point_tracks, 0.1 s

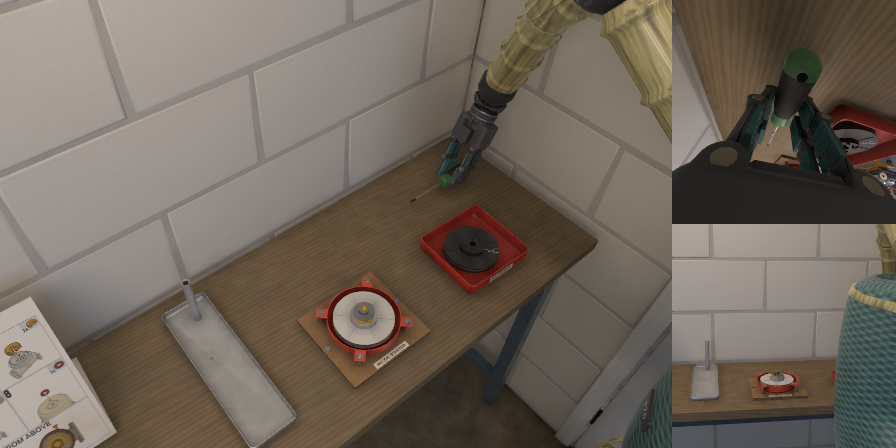R 281 -125 1399, -33 78 53, 63 60 -50, 31. Base. Camera 1042, 0 -65 -76
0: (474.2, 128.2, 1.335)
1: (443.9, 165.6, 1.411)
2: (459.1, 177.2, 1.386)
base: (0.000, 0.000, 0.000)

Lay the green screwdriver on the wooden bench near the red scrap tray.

0: (475.0, 124.4, 1.351)
1: (452.7, 166.6, 1.419)
2: (459.3, 170.6, 1.410)
